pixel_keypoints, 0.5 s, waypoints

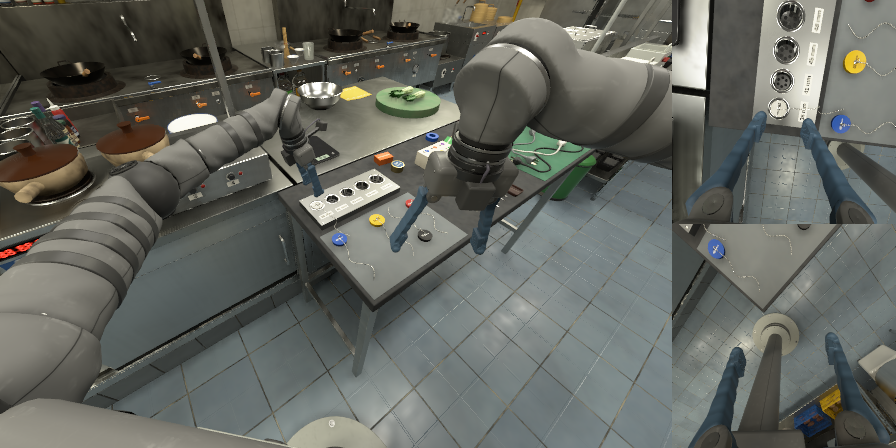R 171 32 431, 0 70 72, 100 3 -2, 124. L -73 -120 791, 20 57 79, 55 60 -58, 55. Camera 605, 0 -70 -72

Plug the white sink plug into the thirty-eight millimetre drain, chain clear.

L459386453480447450465424465
